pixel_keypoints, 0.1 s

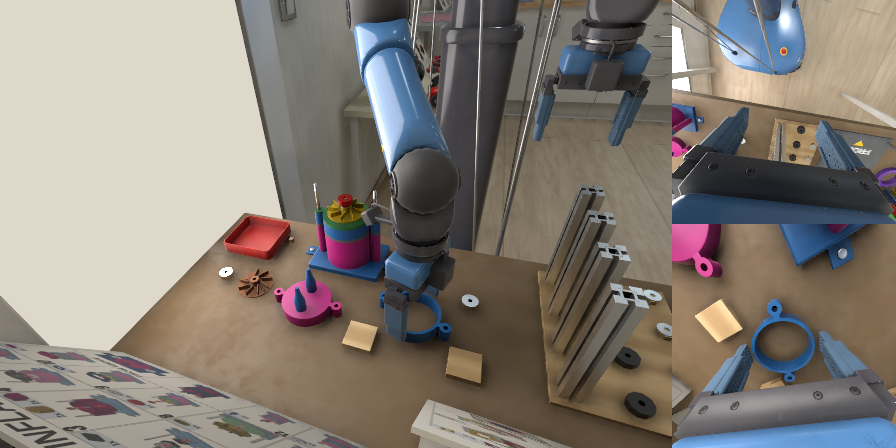R 120 128 533, 8 80 60, 63 -51 59, 94. L 379 -144 548, 8 80 60, 93 15 -33, 94. Base. Camera 462, -8 -80 -60

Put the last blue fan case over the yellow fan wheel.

R581543513557667512594596511 L766239500 B500500500
